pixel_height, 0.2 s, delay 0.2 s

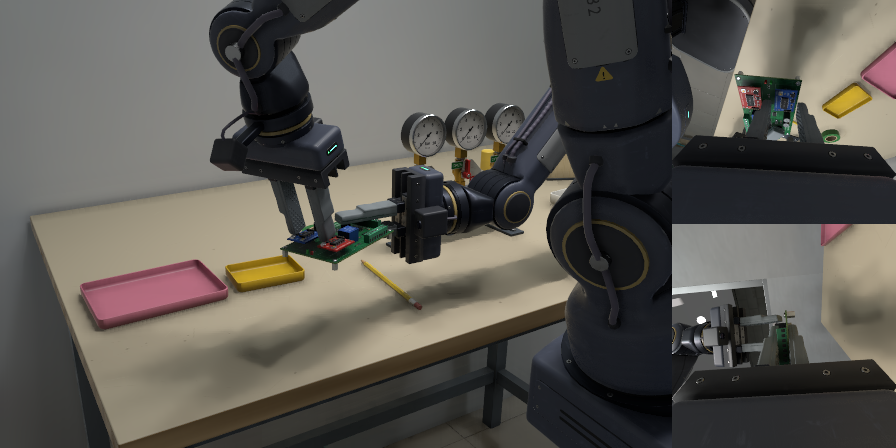R 11 262 727, -91 1 -42, 1 100 0, 11. L -31 245 683, 19 94 27, -82 0 57, 32. Camera 388, 0 34 94, 100 1 0

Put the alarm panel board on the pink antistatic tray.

R346225127500500500489 L306212159500500500500
